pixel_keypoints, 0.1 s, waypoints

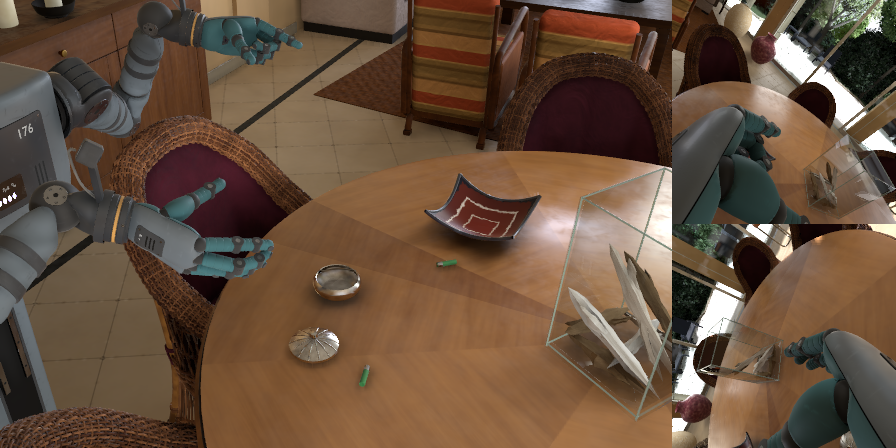R -125 -10 887, 76 -28 59, 57 71 -41, 96, tips 15 -12 123, 21 106 124, 4 106 125, -13 107 122, -28 104 102. L -108 -303 1196, 73 57 -38, -65 39 -65, 71, tips 15 12 123, 15 -104 124, 6 -44 79, -10 -39 72, -21 -38 68. Camera 846, 1 -84 -55

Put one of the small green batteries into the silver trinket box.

R320527500382441500427536500 L392194500418250499457232501t500500500i500500500m500500496r500499495l500499494
